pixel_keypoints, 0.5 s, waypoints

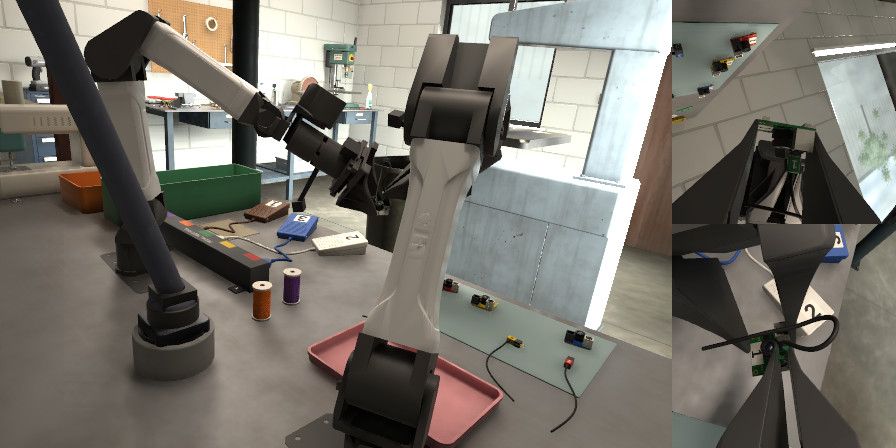R 98 -60 840, -56 46 69, 26 -69 67, 8. L 69 -36 857, 85 50 20, 26 -70 66, 37. Camera 367, 8 -95 -31

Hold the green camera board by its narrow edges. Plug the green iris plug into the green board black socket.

R598397503550456504552445498 L480419499537458497531484505
